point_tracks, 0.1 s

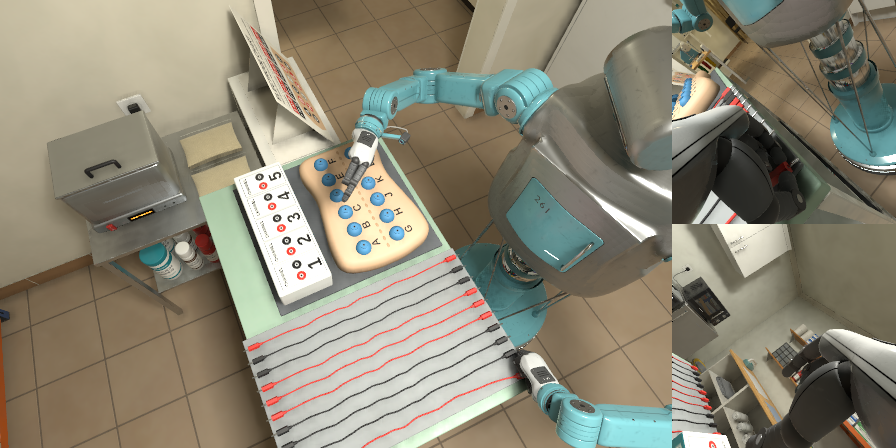R 28 -73 907, -37 86 35, -17 30 -94, 52, tips 15 -1 125, 16 88 125, 6 44 74. L 447 360 969, 3 45 89, 21 87 -45, 3, tips 18 -33 104, 19 -58 105, 6 -43 70. Base. Camera 1896, -3 -45 -89
0: (368.8, 140.4, 0.866)
1: (349.8, 187.0, 0.941)
2: (345.3, 194.4, 0.874)
3: (0.015, -0.001, 0.125)
4: (0.016, 0.088, 0.125)
5: (0.006, 0.044, 0.074)
10: (543.2, 367.0, 0.862)
11: (523.9, 378.6, 0.964)
12: (519.9, 368.7, 0.974)
13: (0.018, -0.033, 0.104)
14: (0.019, -0.058, 0.105)
15: (0.006, -0.043, 0.070)
base: (0.000, 0.000, 0.000)

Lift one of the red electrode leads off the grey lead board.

0: (368.8, 140.5, 0.865)
1: (349.4, 187.9, 0.933)
2: (345.9, 193.5, 0.881)
3: (0.015, 0.011, 0.125)
4: (0.016, 0.076, 0.125)
10: (543.2, 367.0, 0.862)
11: (524.2, 379.2, 0.963)
12: (519.7, 368.0, 0.975)
13: (0.017, -0.031, 0.106)
14: (0.018, -0.060, 0.107)
15: (0.006, -0.043, 0.072)
